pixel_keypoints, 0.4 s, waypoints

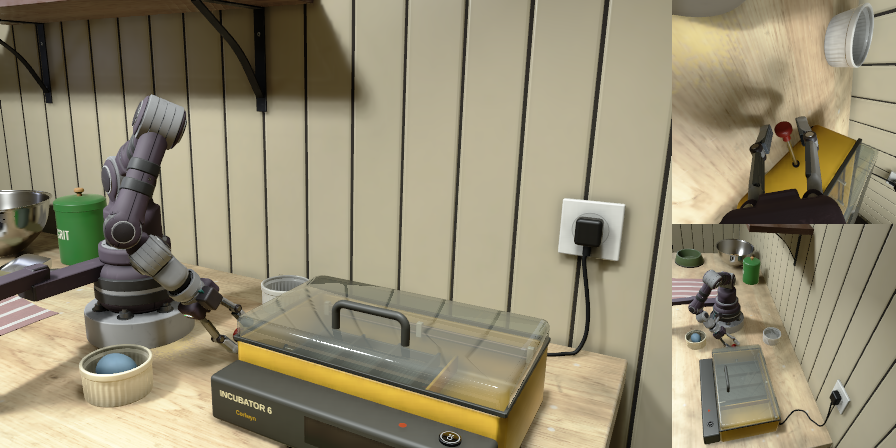R -147 158 866, 47 63 62, 40 -78 48, 32. Camera 405, 0 -97 -24

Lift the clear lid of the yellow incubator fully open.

R334510477381621454399578461
